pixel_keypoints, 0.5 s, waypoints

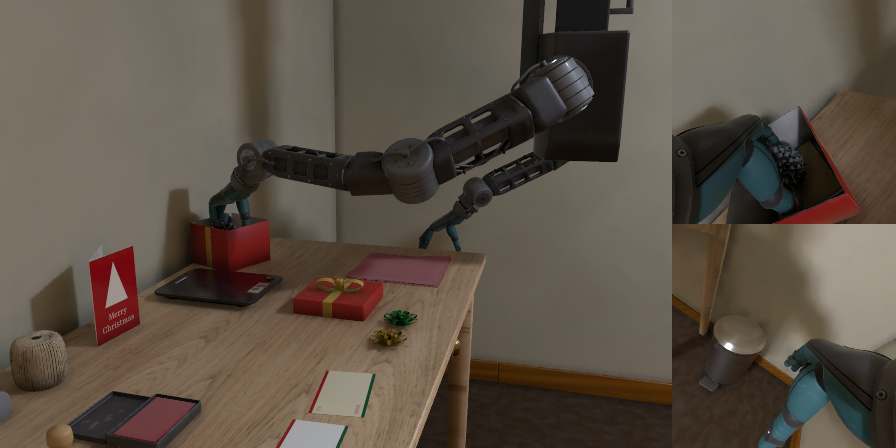R 332 89 2106, 1 97 24, -95 -6 29, 96, tips 15 -12 123, 21 106 124, 4 106 125, -13 107 122. L -244 26 1561, 1 97 25, 83 13 -54, 46, tips 15 -5 124, 15 -88 125, 6 -44 78, -10 -40 66. Base. Camera 1222, -1 -97 -24

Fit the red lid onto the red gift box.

R604485500 L392402489404481490386476488t500500500i500500500m499501497r500500500 B500500500
